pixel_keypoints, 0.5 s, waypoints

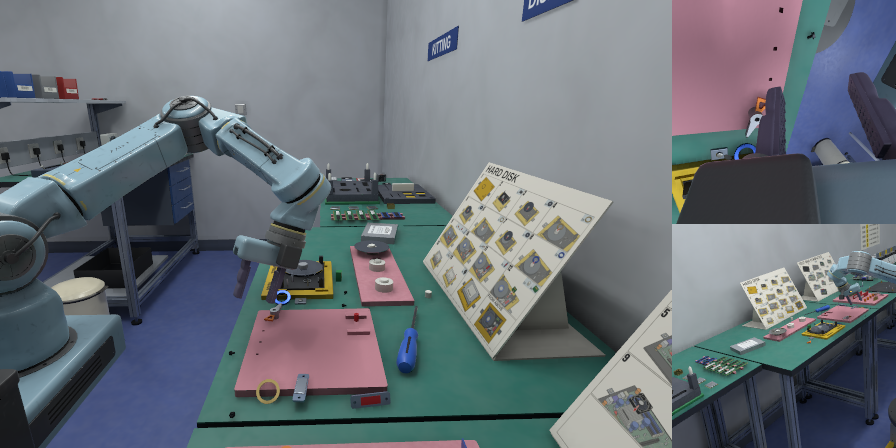R -115 121 677, -29 96 0, -82 -25 -52, 47. Base. Camera 1219, 0 -96 -29

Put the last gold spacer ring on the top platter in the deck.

R445532360453631427412618468 B499500500
